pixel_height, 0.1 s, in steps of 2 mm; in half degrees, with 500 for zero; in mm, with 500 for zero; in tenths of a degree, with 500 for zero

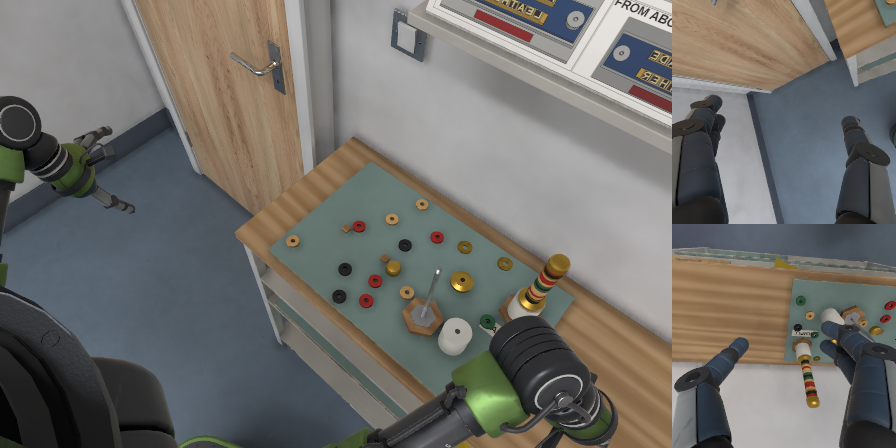R 281 696 144, 12 98 17, -83 0 56, 80, tips 0 -49 146, 12 48 147, -12 48 147. L -428 665 569, 11 76 64, 31 59 -75, 126, tips 0 75 145, 12 -74 147, -12 -74 147. Base. Camera 1775, -2 83 56, 100 2 0

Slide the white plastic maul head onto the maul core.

R543390550504478497501t500500500i500500500m500500500 L113170555500500500500 B500500500
